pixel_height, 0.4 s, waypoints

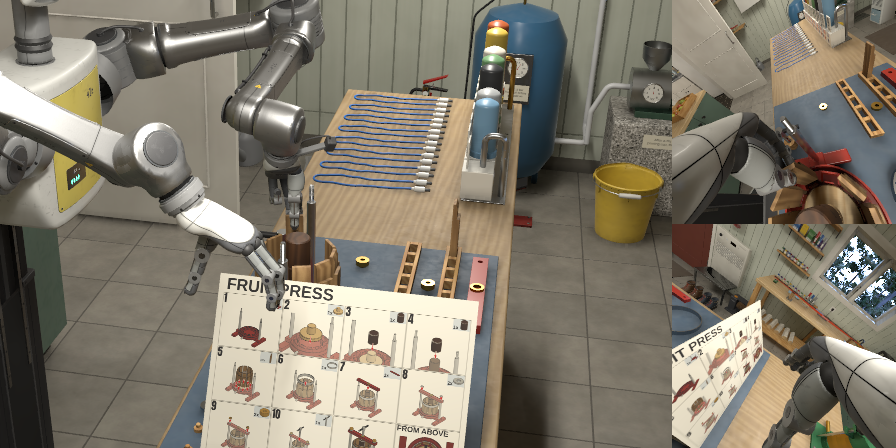R -128 748 1280, 0 100 0, 98 0 -18, 104, tips 9 -10 133, 25 112 135, 7 113 135, -11 113 131. L -59 878 1772, 9 98 -18, 12 -19 -97, 4, tips 16 -37 135, 25 -57 132, 9 -58 130, -11 -44 71. Base. Camera 1110, 1 45 89, 100 -2 0

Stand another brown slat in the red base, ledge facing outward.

L293220229500491501496t507466486i496512493m497514491r500500499 B500500500
